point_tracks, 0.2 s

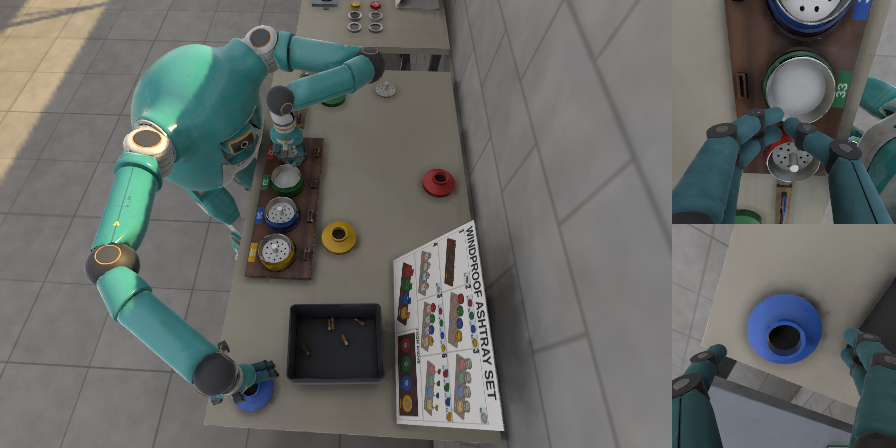R -210 377 846, 2 47 88, 89 -41 20, 120, tips 0 -69 145, 12 68 147, -12 68 147. L -137 -196 1107, 1 48 88, -100 -4 3, 0, tips 0 8 145, 12 -8 146, -12 -9 147. Base. Camera 992, -1 -47 -88
0: (231.3, 379.1, 0.741)
1: (216.6, 399.0, 0.832)
2: (272.8, 369.3, 0.860)
3: (0.000, -0.069, 0.145)
4: (0.012, 0.068, 0.147)
5: (-0.012, 0.068, 0.147)
10: (285.3, 131.7, 1.001)
11: (287.1, 158.9, 1.107)
12: (293.6, 159.2, 1.107)
13: (0.000, 0.008, 0.145)
14: (0.012, -0.008, 0.146)
15: (-0.012, -0.009, 0.147)
base: (0.000, 0.000, 0.000)

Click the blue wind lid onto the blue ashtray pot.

0: (231.3, 378.9, 0.741)
1: (216.6, 399.0, 0.832)
2: (273.0, 369.2, 0.860)
3: (0.000, -0.069, 0.146)
10: (303.6, 122.2, 1.022)
11: (298.3, 149.5, 1.129)
12: (315.5, 150.1, 1.127)
13: (0.000, 0.027, 0.146)
14: (0.012, -0.025, 0.147)
15: (-0.012, -0.025, 0.147)
